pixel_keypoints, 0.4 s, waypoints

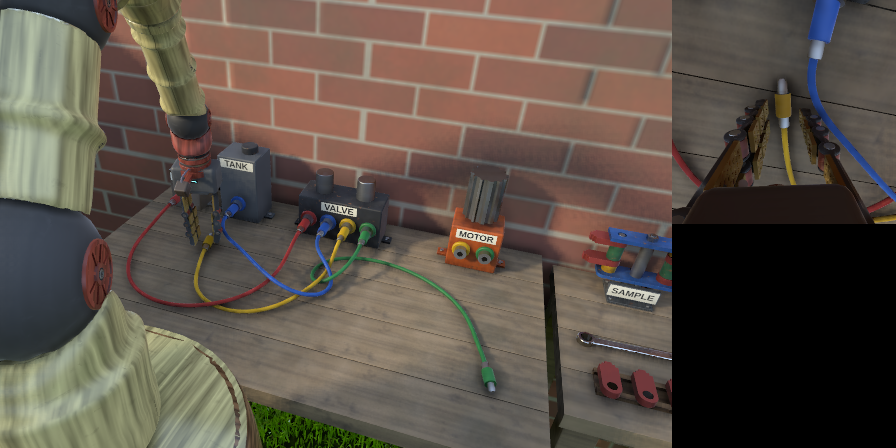R -293 20 1147, -3 81 58, 100 7 -4, 36. Base. Camera 693, 4 -84 -54

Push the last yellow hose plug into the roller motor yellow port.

R364455508364521508377522509 B500500500
